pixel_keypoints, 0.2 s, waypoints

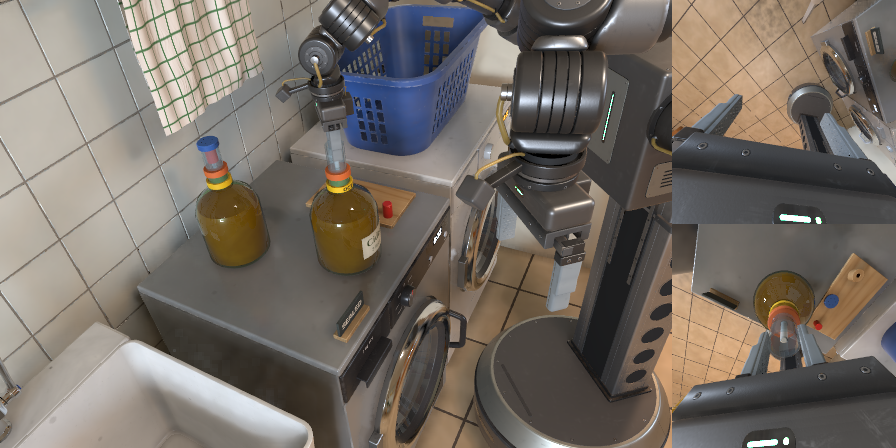R -2 -154 1087, 11 77 62, -19 -60 78, 39. L 221 43 602, 12 77 63, -20 -60 77, 110. Base. Camera 857, -12 -77 -63

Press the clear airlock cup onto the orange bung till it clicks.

R491307498502400493495373504 L706426500 B500500500
